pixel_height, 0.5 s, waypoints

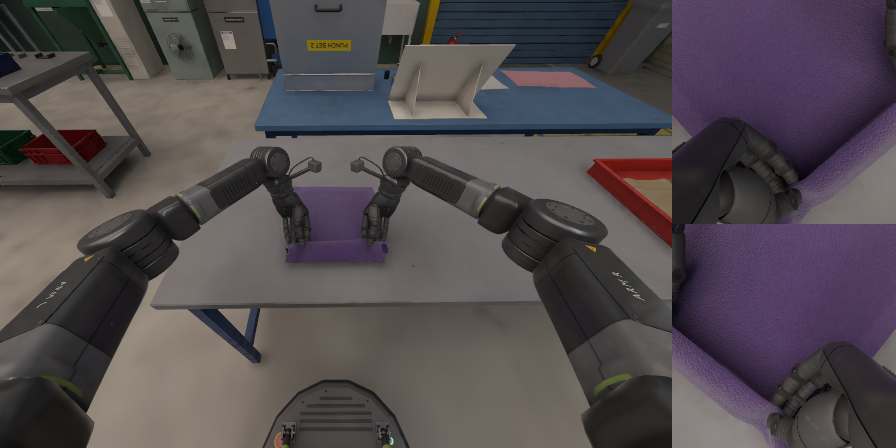R 89 520 387, -15 61 -78, -19 75 63, 2, tips 16 38 124, 21 56 125, 4 55 124, -13 51 122, -27 53 110. L -89 521 388, 16 61 -78, -19 -75 -63, 1, tips 16 -38 124, 21 -56 125, 4 -52 125, -13 -48 122, -28 -50 109. Base. Head 0 46. Camera 559, 0 76 65, 100 0 0

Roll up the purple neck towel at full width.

R367239031493499500498t501513495i499494498m500498500r500501500l500500500 L303239030494500500499t501487495i499507497m500503499r500500500l500500500 B500500500
